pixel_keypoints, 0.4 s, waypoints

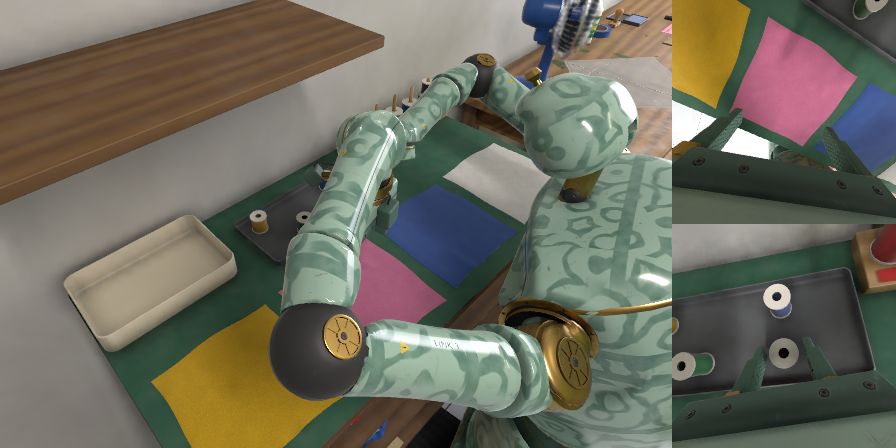R 29 -76 1011, -40 36 84, 66 -53 54, 50. L 47 41 723, 1 72 69, 53 -59 61, 110. Base. Camera 1480, 0 -72 -69

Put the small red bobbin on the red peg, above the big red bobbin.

R534414502501462502521440502 L531452500 B500500500
